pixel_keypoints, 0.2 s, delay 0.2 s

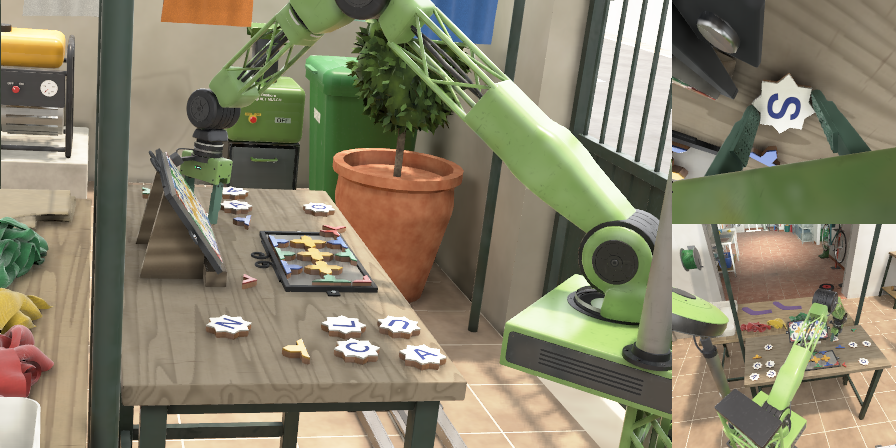R -302 -15 2280, -16 96 21, -79 -25 56, 68. Base. Camera 699, 9 -95 -29

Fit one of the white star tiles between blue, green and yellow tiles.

R389392499399478503369467495
